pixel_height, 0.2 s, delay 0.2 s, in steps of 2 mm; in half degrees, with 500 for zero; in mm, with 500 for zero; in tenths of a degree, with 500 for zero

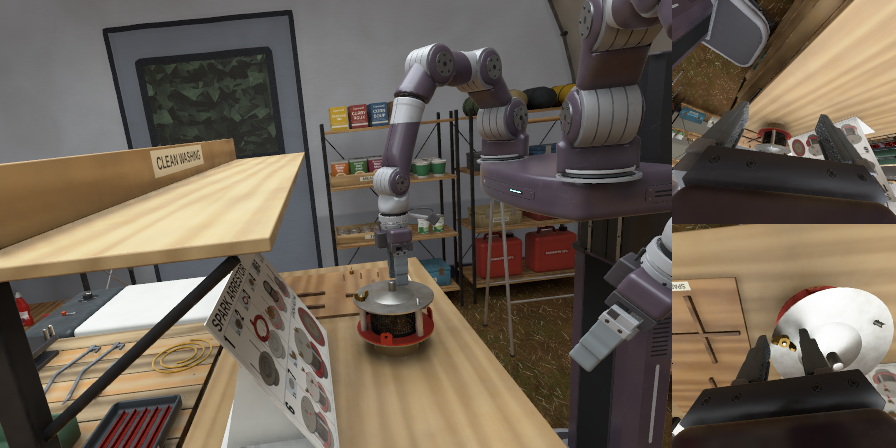R 111 353 879, 0 100 0, 15 0 -99, 42. L 320 303 465, -26 87 41, -84 1 -54, 94. Base. Camera 1271, -2 23 97, 99 10 0

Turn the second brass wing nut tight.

R397275459500477500500 L605340484 B500500500
